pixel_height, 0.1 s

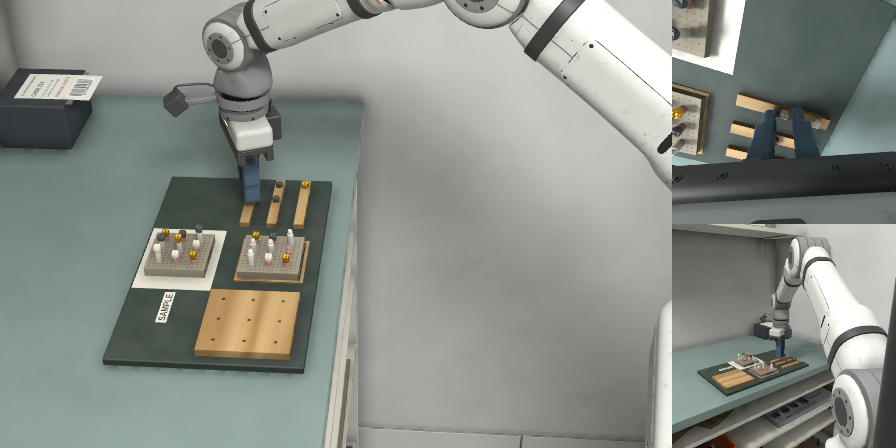R -129 777 1163, -1 100 0, -31 -1 95, 16. Base. Camera 815, -1 58 81, 100 2 0

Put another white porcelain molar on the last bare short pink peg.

R249190033500500500500 B500500500
